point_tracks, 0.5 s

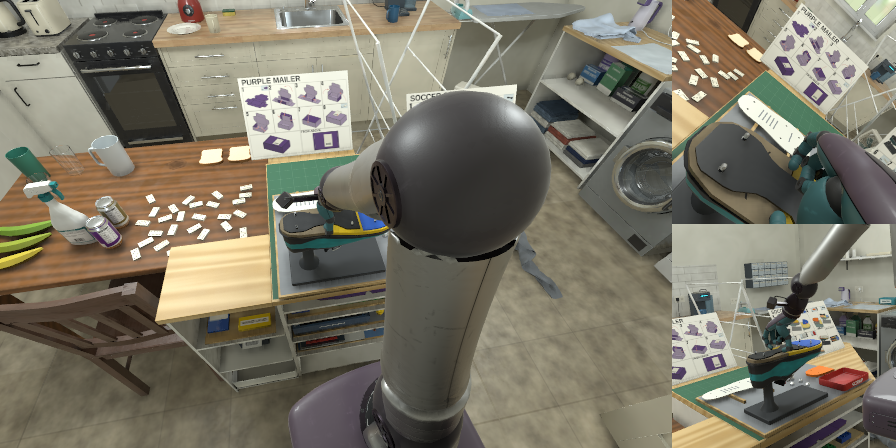R -28 -9 760, 0 66 76, -19 -74 64, 30, tips 16 16 107, 16 78 107, 6 44 74, -10 40 66, -21 39 60. Base. Camera 772, 0 -65 -76
0: (322.5, 183.0, 0.670)
1: (325.6, 226.8, 0.744)
2: (322.2, 212.1, 0.776)
3: (0.016, 0.016, 0.107)
4: (0.016, 0.078, 0.107)
5: (0.006, 0.044, 0.074)
6: (-0.010, 0.040, 0.066)
7: (-0.021, 0.039, 0.060)
base: (0.000, 0.000, 0.000)

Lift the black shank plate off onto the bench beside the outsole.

0: (322.5, 183.7, 0.671)
1: (325.4, 226.3, 0.748)
2: (322.5, 213.8, 0.775)
3: (0.017, 0.021, 0.106)
4: (0.017, 0.073, 0.107)
5: (0.006, 0.044, 0.073)
